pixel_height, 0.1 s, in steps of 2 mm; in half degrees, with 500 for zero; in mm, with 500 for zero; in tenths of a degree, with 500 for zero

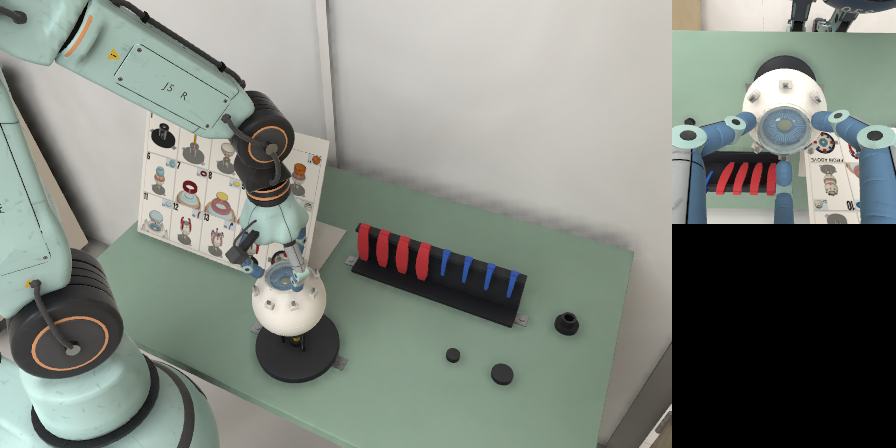R -116 634 562, 1 100 -1, -55 1 84, 62, tips 0 -39 146, 34 19 146, -34 19 146. Base. Camera 1646, -4 70 72, 100 6 0

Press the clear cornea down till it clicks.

R281262511500500500478t500511500i490494500m510494500 B500500500
